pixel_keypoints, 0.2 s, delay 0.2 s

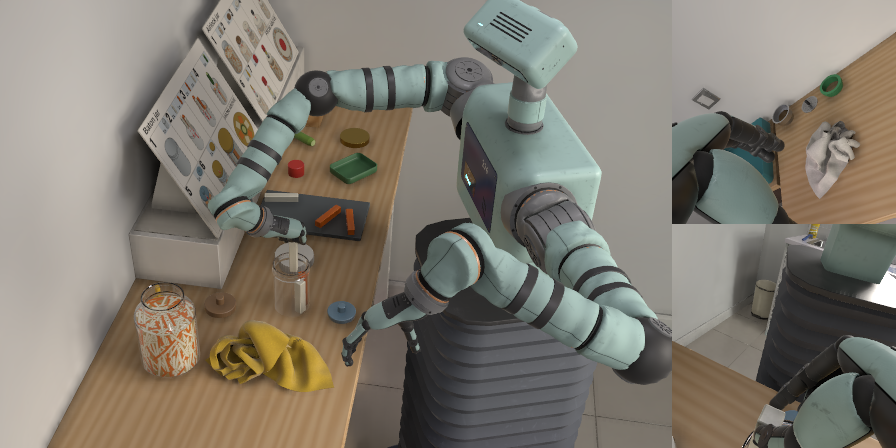R -90 33 1925, 9 38 92, 99 9 -13, 7, tips 12 25 104, 13 52 106, 5 37 60. L 67 183 1313, -2 79 61, 98 -9 15, 81, tips 13 10 103, 18 -89 104, 3 -90 105. Base. Camera 1383, 2 -79 -61

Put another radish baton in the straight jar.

R449514514452544513462545513t501502500i500498500m500500500 L549595500 B500500500
